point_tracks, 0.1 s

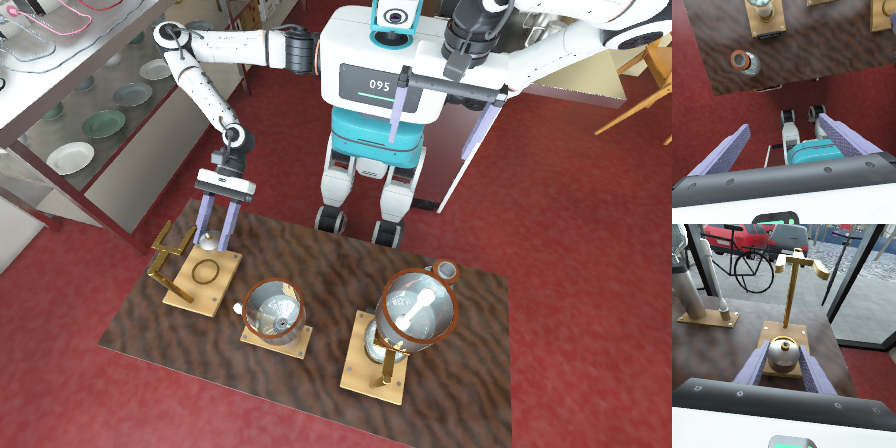R -303 44 722, -27 96 1, -95 -26 14, 53. L 176 -155 565, -2 51 86, -96 -26 13, 128. Base. Camera 721, 2 -51 -86
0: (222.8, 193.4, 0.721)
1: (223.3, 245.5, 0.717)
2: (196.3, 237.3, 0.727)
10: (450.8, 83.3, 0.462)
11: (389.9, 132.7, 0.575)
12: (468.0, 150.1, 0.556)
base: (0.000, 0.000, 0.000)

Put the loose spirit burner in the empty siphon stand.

0: (221.8, 193.7, 0.721)
1: (220.0, 245.2, 0.717)
2: (196.7, 237.9, 0.725)
